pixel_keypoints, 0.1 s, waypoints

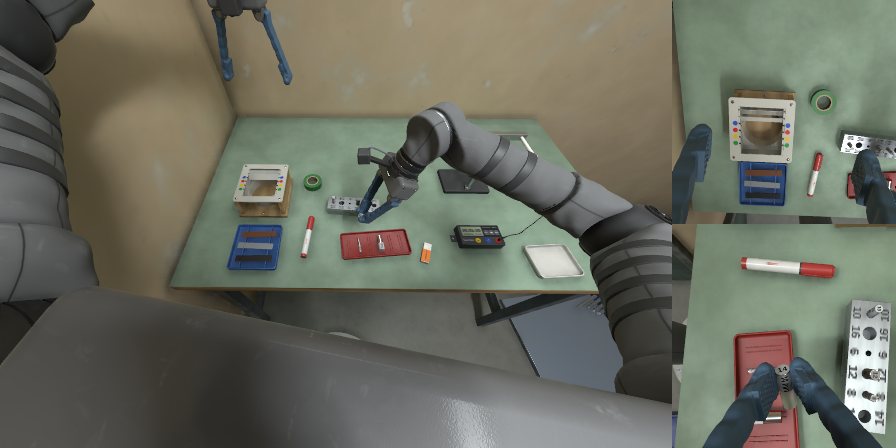R 73 -25 588, -41 55 73, -17 -83 53, 12. L -178 -339 523, 0 54 84, 99 10 -7, 124. Camera 593, 0 -54 -84

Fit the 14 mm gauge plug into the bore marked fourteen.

R576445544534472539535464527 L403172500452280500391274500
